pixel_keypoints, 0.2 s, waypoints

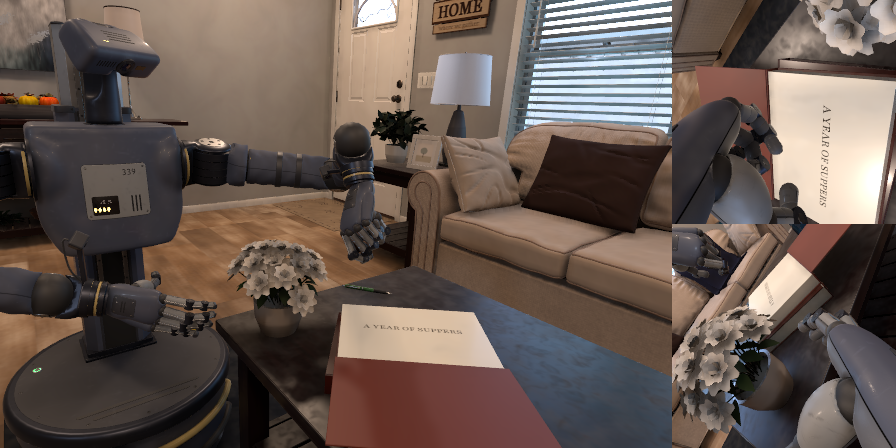R -285 127 806, 53 -5 85, 82 31 -49, 96, tips 15 -36 106, 21 129 108, 4 130 108, -13 131 104, -31 124 84. L 84 55 815, 61 75 26, 54 -63 56, 17, tips 17 -24 106, 17 -69 108, 6 -44 74, -10 -40 66, -22 -39 60. Camera 484, 4 -96 -27

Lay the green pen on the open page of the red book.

R294616500t500500500i500499500m500501500l500501499 L511467563546529563538545561t500501500i500500500m500500500r500500500l500500500
